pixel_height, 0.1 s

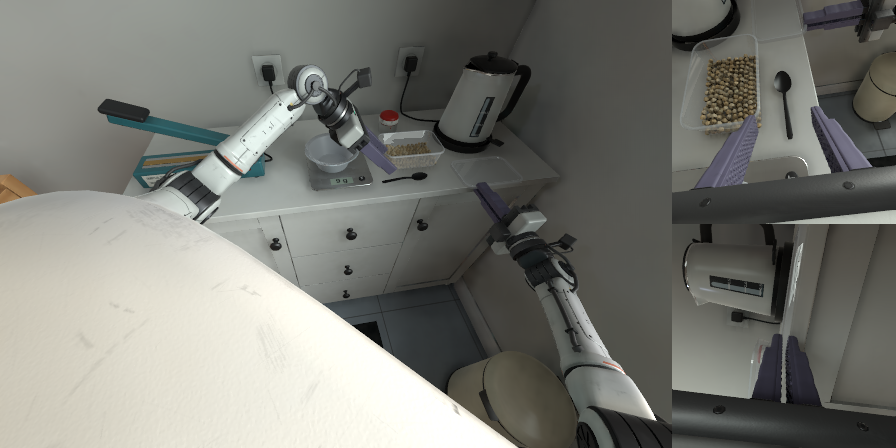R 388 453 472, -15 1 99, 0 100 -1, 6. L 125 380 505, 69 72 11, 15 0 -99, 66. Camera 458, 0 79 62, 100 0 0

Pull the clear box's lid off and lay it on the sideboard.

R480188004500500500520 L385158078499501500471
